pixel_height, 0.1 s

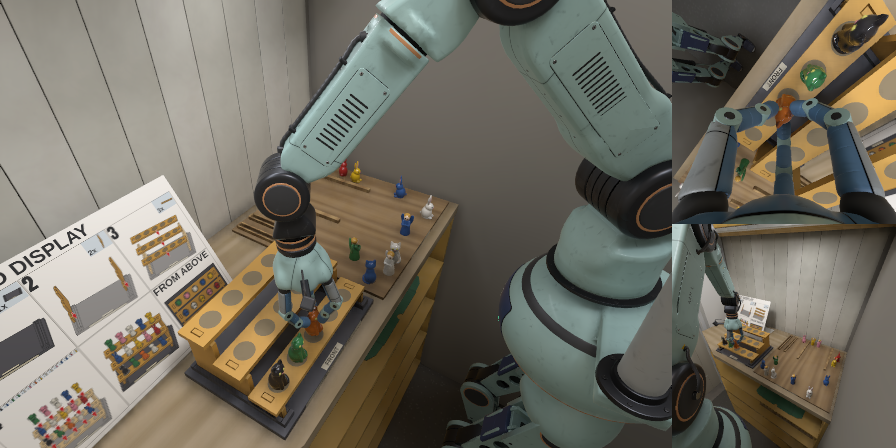R -42 532 422, 12 99 -7, -93 13 33, 16, tips 0 -16 146, 14 8 146, -14 8 146. Base. Camera 643, 0 62 78, 100 0 0

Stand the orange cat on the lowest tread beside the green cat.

R313316103500501502485t500510496i487492493m513491493 B500500500
